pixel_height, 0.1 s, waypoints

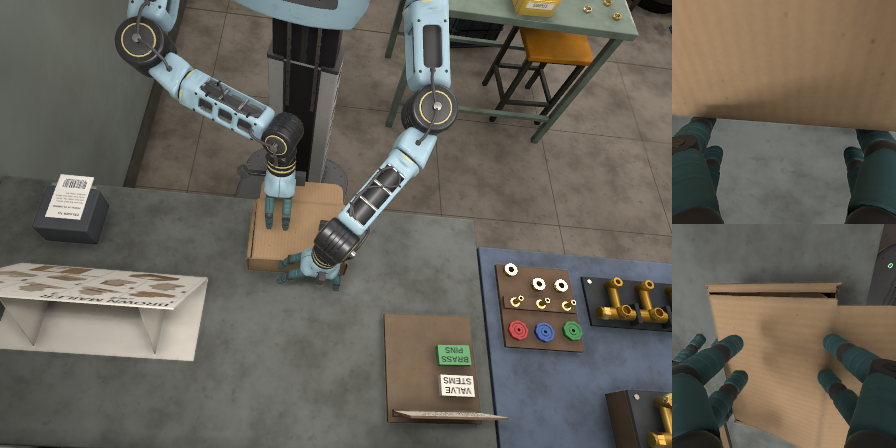R -22 940 505, -2 97 -23, 3 23 97, 67, tips 18 -42 131, 19 41 131, -19 40 131, -19 -42 131. L 57 1009 372, -17 99 2, 98 17 -3, 112, tips 19 66 131, 19 -66 131, -19 -66 131, -19 66 131. Base. Camera 1062, 10 89 45, 99 -12 0

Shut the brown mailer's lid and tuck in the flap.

R278214124510500499501t500500500i500502500m500499500r500499499 L308275053500500500500t500500500i500499500m500500500r500500500 B500500500
